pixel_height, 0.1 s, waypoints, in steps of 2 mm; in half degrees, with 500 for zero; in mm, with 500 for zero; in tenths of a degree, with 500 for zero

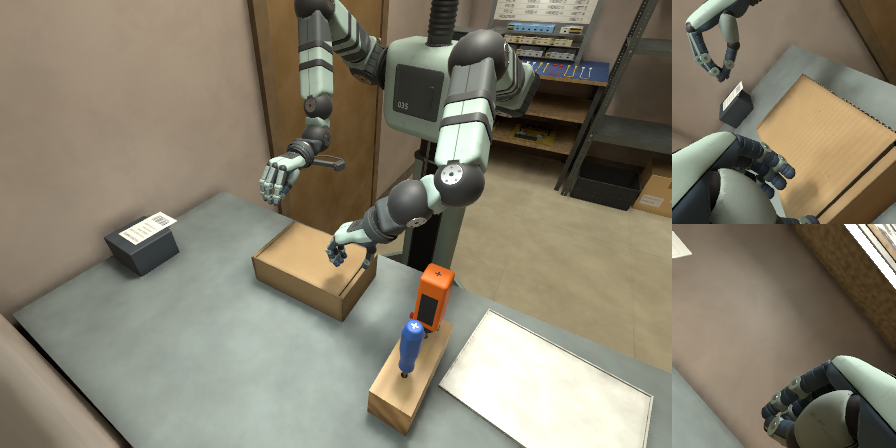R -133 388 593, -32 73 -60, -36 -68 -63, 0, tips 12 37 102, 19 43 105, 3 41 105, -10 41 102. L 27 457 482, -1 100 3, 88 2 -47, 35, tips 12 -16 104, 18 -63 105, 3 -63 106, -11 -64 102. Base. Camera 1391, -1 61 79, 100 2 0

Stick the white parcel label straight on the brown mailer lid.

R303210503501506500501t501500501i500499500m501500499r500500500 L349260466501506498501t500500500i500500500m500501500r500501500 B500500500
